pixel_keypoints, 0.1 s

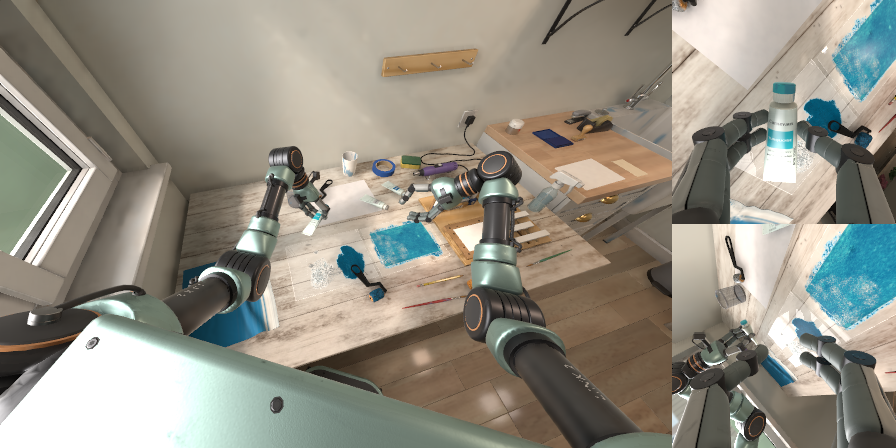R 218 -48 671, -65 31 69, 58 79 20, 34, tips 0 -26 146, 12 25 147, -12 25 147. L -58 -32 779, 33 60 73, 80 23 -56, 29, tips 0 21 145, 12 -24 146, -12 -26 146. Base. Head 14 52. Camera 726, 0 -61 -79

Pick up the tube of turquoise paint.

R605445527562462521569481498t500500500i500500500m500500500 L481447486501488478495482477t500491497i500507498m500507498 B500500500
